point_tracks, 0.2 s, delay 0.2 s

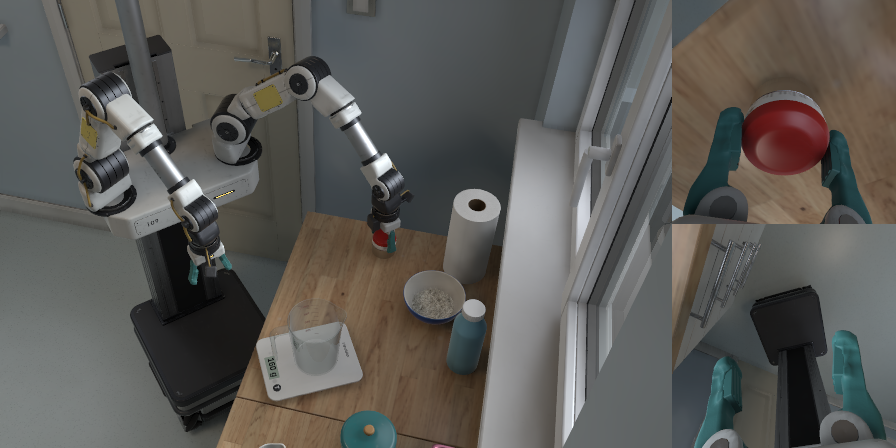R -295 111 1722, 0 69 73, -86 37 -36, 72. L 124 37 1911, 0 69 73, 48 64 -60, 61. Camera 1464, 0 -69 -73
0: (202.5, 235.9, 1.634)
1: (226.9, 262.7, 1.738)
2: (190.8, 278.3, 1.705)
10: (385.2, 204.9, 1.824)
11: (391.2, 247.8, 1.887)
12: (374.9, 227.4, 1.935)

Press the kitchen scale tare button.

0: (202.7, 235.8, 1.635)
1: (227.1, 262.7, 1.738)
2: (191.0, 278.2, 1.706)
10: (385.2, 206.0, 1.825)
11: (392.1, 250.2, 1.885)
12: (373.8, 227.1, 1.940)
